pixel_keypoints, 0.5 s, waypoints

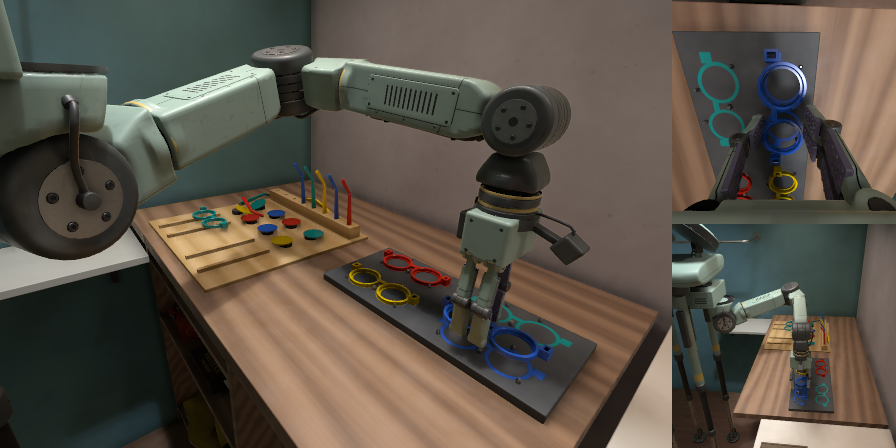R 189 120 454, -3 93 37, -76 22 -61, 50. Base. Camera 1135, 3 -93 -37

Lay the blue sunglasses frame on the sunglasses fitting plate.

R661527510654636506629667513 B500500500
